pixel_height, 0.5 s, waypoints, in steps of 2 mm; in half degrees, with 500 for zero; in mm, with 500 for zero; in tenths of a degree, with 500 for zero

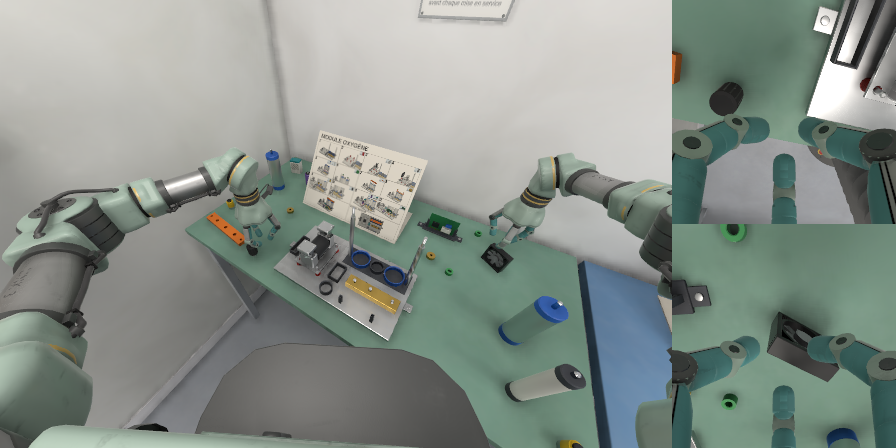R 514 529 451, 0 100 0, 40 0 -92, 42, tips 0 -29 147, 25 14 146, -25 14 147. L -223 514 443, 0 100 0, 98 0 19, 26, tips 0 21 146, 18 -11 146, -18 -10 147. Base. Camera 1494, 0 72 70, 100 0 0

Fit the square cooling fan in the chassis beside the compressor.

R497243471500501500501t500500500i500500500m500500499 L262236490500500500501t500500500i500500500m500500500 B500500500
